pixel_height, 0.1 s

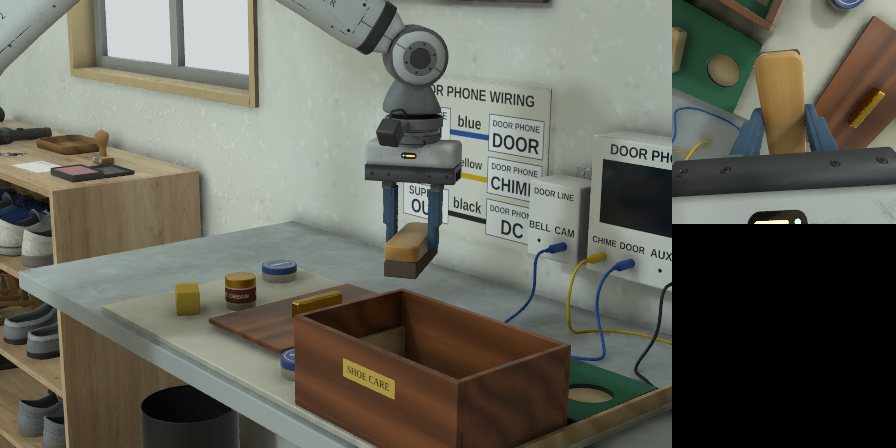R 94 325 1273, 0 100 1, -95 0 30, 41. Base. Camera 479, 0 24 97, 100 0 0

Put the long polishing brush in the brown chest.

R413228170500481500490
